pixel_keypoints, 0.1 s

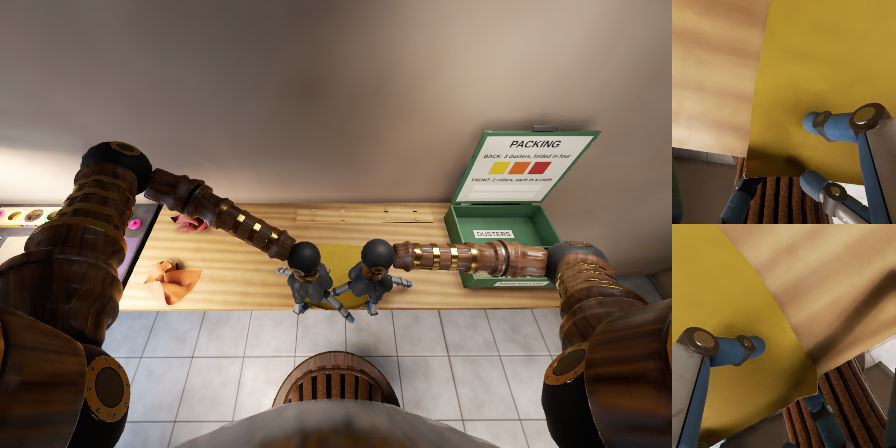R 101 232 867, 0 55 83, 17 82 -54, 62, tips 0 -41 179, 146 0 157, 0 41 179, -146 0 157. L -75 238 864, 1 55 84, 56 -70 45, 63, tips 0 41 179, 146 0 158, 0 -41 179, -146 0 157. Base. Head 0 56. Camera 872, 0 -56 -83

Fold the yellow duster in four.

R534582501t500500500i500500500m500500500r499500499 L473585500t500500500i500500500m500501500r500500500 B500500500
